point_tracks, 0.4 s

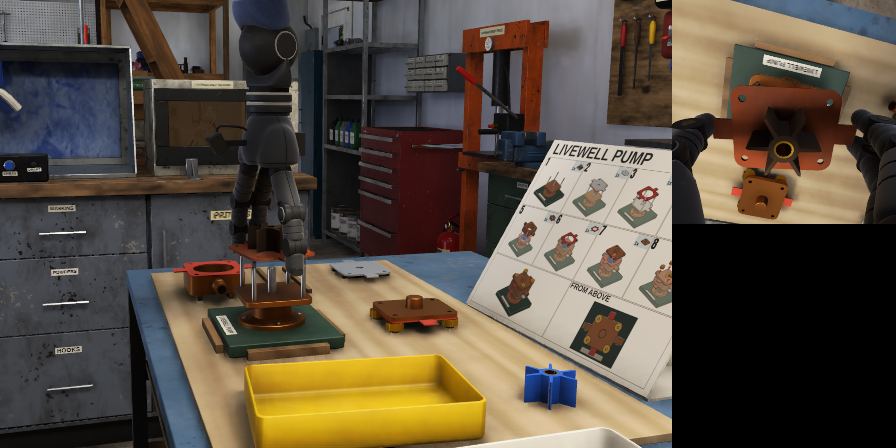R -89 31 1051, -1 99 16, -45 -15 88, 138, tips 0 -81 178, 15 79 180, -15 80 179. Base. Camera 331, 1 -99 -16
0: (268.4, 156.7, 1.031)
1: (293.0, 257.0, 0.981)
2: (248.2, 236.3, 1.121)
3: (0.000, -0.081, 0.178)
4: (0.015, 0.079, 0.180)
5: (-0.015, 0.080, 0.179)
base: (0.000, 0.000, 0.000)

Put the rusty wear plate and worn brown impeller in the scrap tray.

0: (268.8, 155.5, 1.032)
1: (291.0, 254.6, 0.989)
2: (250.4, 236.1, 1.114)
3: (0.000, -0.073, 0.179)
4: (0.015, 0.074, 0.180)
5: (-0.015, 0.074, 0.181)
